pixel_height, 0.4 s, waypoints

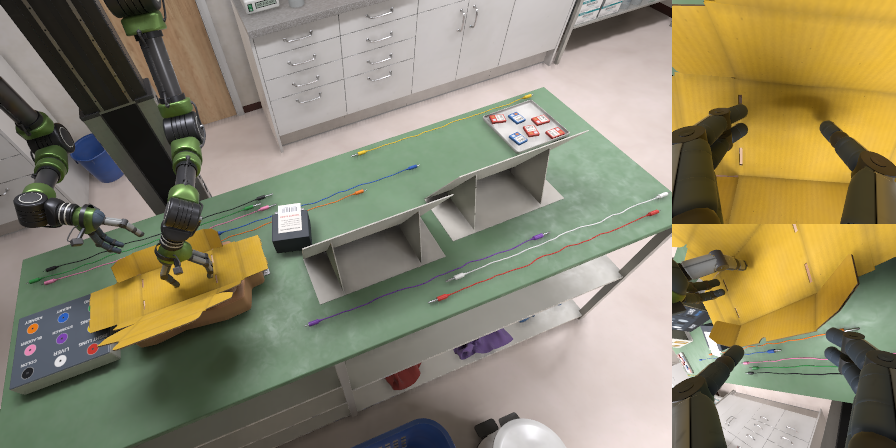R -692 883 626, 52 85 -4, -85 52 -5, 90, tips 0 -54 145, 12 53 147, -12 53 147. L -508 958 535, 7 99 -14, -94 2 -34, 80, tips 0 49 146, 12 -47 147, -12 -48 147. Base. Camera 1078, -8 81 59, 100 9 0

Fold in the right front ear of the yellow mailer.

R122244181504488497499t500500500i500500500m500500500 L197280094504499501501t500500500i500500500m500500500 B500500500
